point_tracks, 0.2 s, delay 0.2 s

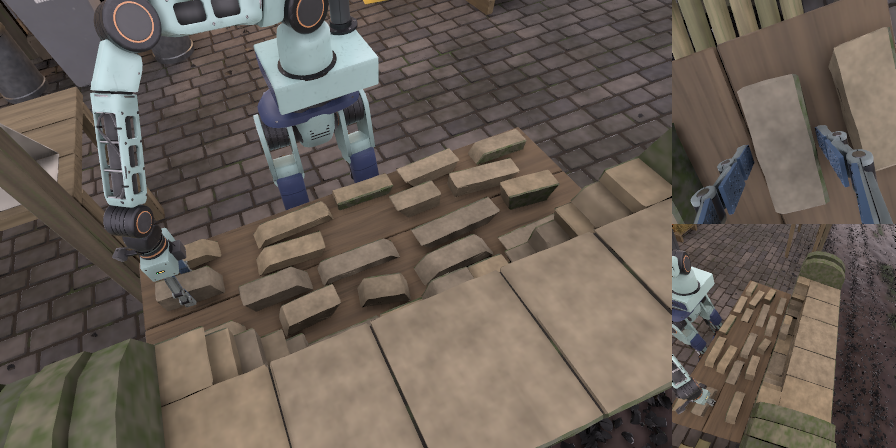R -377 156 997, 10 58 81, -31 -75 58, 78. Base. Camera 919, -10 -57 -81
0: (164.8, 260.7, 0.900)
1: (187.7, 301.5, 0.969)
2: (184.3, 268.8, 1.025)
base: (0.000, 0.000, 0.000)

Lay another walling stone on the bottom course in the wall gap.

0: (165.0, 260.8, 0.900)
1: (187.1, 295.9, 0.978)
2: (184.9, 274.3, 1.016)
